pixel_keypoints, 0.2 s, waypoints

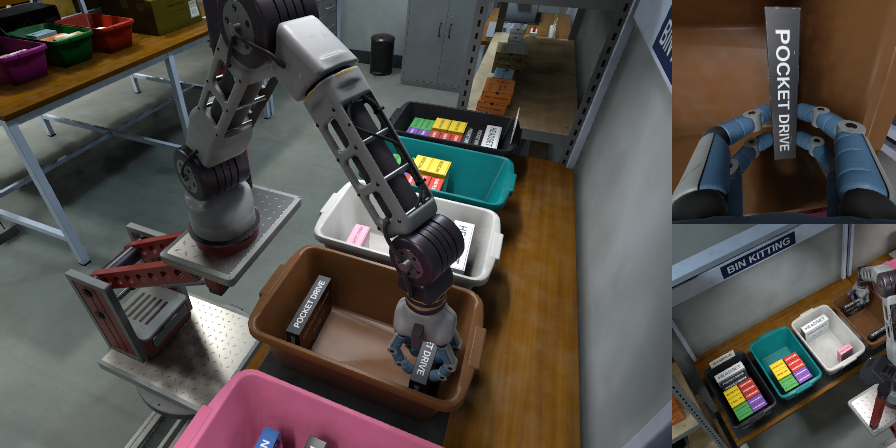R 151 234 706, 11 80 59, 90 16 -40, 23, tips 18 -19 146, 18 20 146, -18 19 146, -18 -20 146. Base. Camera 731, 0 -77 -64

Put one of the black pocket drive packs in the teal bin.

R589624485580692482596700490t500509497i500487495m500488496r500511496 B500500500
